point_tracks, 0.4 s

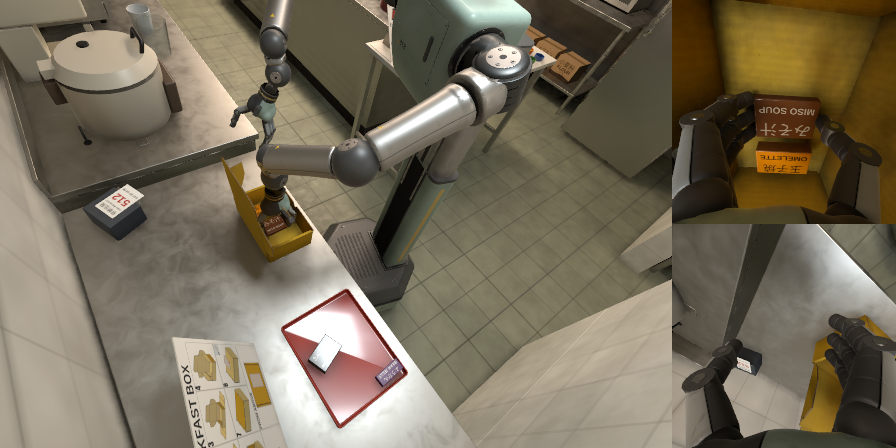R -293 -307 1137, -52 60 61, 83 52 21, 100, tips 0 -59 145, 23 58 147, 0 58 147, -23 58 147. L -207 -2 1137, -14 57 81, -81 40 -42, 70, tips 0 47 145, 23 -41 146, 0 -41 147, -23 -40 146. Base. Camera 1780, 15 -57 -81
0: (262.2, 103.5, 1.064)
1: (232.5, 122.1, 1.125)
2: (263.9, 142.4, 1.150)
3: (0.000, -0.059, 0.145)
4: (0.023, 0.058, 0.147)
5: (0.000, 0.058, 0.147)
6: (-0.023, 0.058, 0.147)
10: (273.7, 200.1, 1.040)
11: (262.0, 227.6, 1.118)
12: (285.6, 217.1, 1.156)
13: (0.000, 0.047, 0.145)
14: (0.023, -0.041, 0.146)
15: (0.000, -0.041, 0.147)
16: (-0.023, -0.040, 0.146)
base: (0.000, 0.000, 0.000)

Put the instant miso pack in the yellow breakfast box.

0: (262.2, 103.5, 1.064)
1: (232.5, 122.1, 1.125)
2: (263.8, 142.3, 1.150)
4: (0.023, 0.058, 0.146)
5: (0.000, 0.058, 0.146)
6: (-0.023, 0.059, 0.147)
10: (272.6, 198.0, 1.043)
11: (262.9, 224.7, 1.125)
12: (282.7, 216.0, 1.156)
13: (0.000, 0.035, 0.144)
14: (0.023, -0.034, 0.146)
15: (0.000, -0.035, 0.146)
16: (-0.023, -0.033, 0.146)
